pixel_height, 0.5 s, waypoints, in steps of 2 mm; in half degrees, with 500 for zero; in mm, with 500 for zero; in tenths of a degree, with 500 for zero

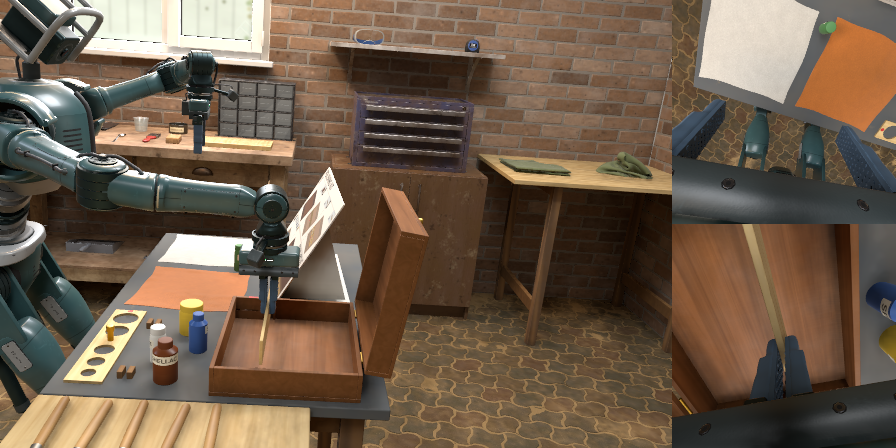R -95 499 1109, 1 100 4, -100 1 -2, 5. L -339 283 1621, 0 100 0, 14 0 -99, 110. Base. Camera 1404, 2 28 96, 100 -7 0

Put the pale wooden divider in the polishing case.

R267310448500500500495 L198144561 B500500500
